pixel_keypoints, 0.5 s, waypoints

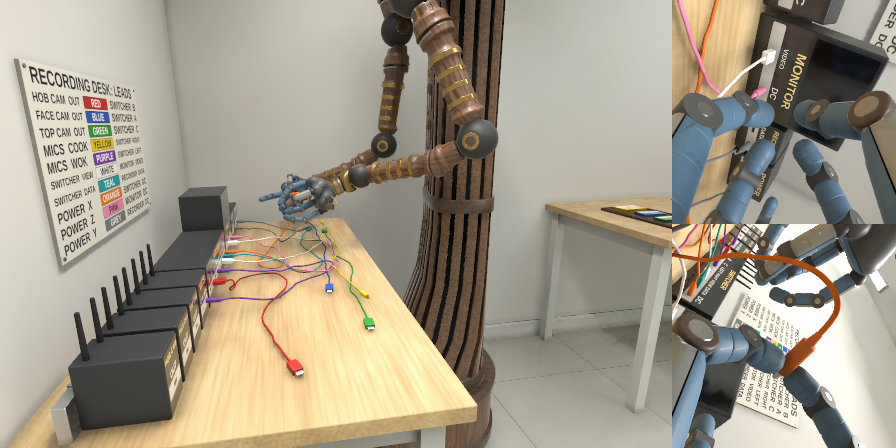R -174 -114 1546, -7 18 -98, -16 -97 -17, 7, tips 0 -13 162, 116 0 177, 0 13 162, -116 0 177. L -174 -50 1373, -91 41 0, -9 -20 -98, 31, tips 0 26 179, 25 0 179, 0 -25 179, -25 0 179. Base. Camera 436, -3 -97 -25

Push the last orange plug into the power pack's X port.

R460450500455458499454452501t500506496i500500499m500492494 L490453534458455575464464561i500500501m500500500r500500500 B500500500
